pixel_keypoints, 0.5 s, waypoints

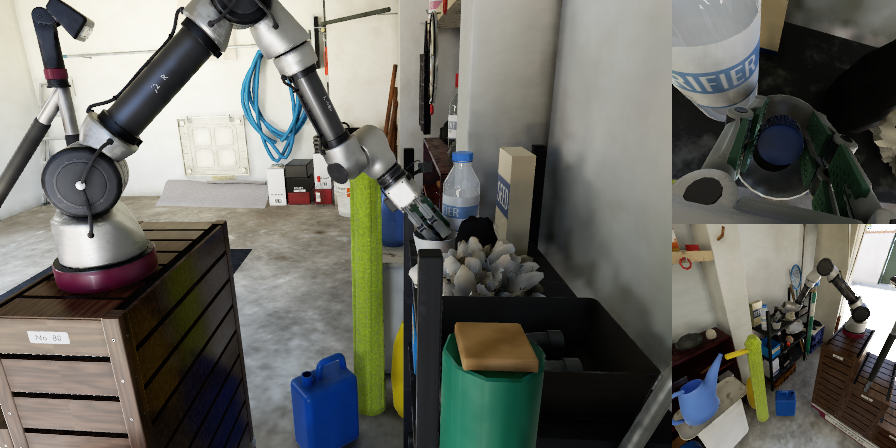R 229 12 1034, 67 74 10, -21 31 -93, 44. Camera 1208, -5 -95 -31

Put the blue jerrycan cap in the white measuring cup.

R565447500599499507599515493
